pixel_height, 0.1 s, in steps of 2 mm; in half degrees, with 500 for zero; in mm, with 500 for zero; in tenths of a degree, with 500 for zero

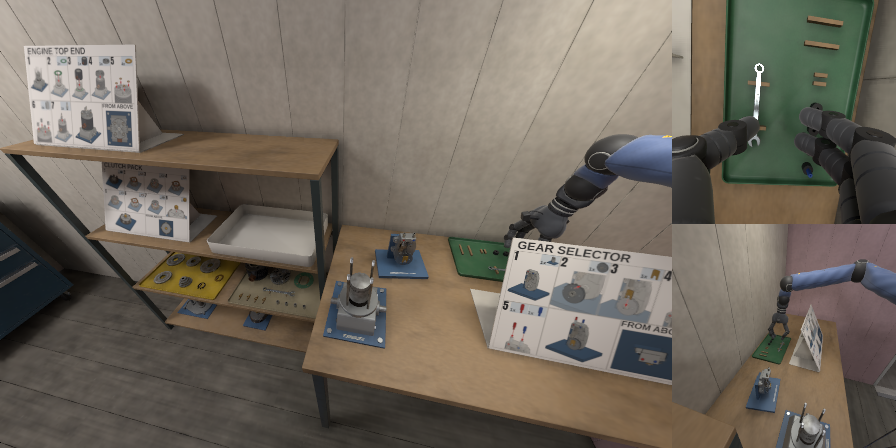R 620 548 553, -13 99 10, 15 -8 99, 40, tips 0 -39 177, 15 26 178, -15 23 178. Base. Camera 1452, 0 62 79, 100 1 0

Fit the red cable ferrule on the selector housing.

R518247453504499504485t500512500i500494500m500495500
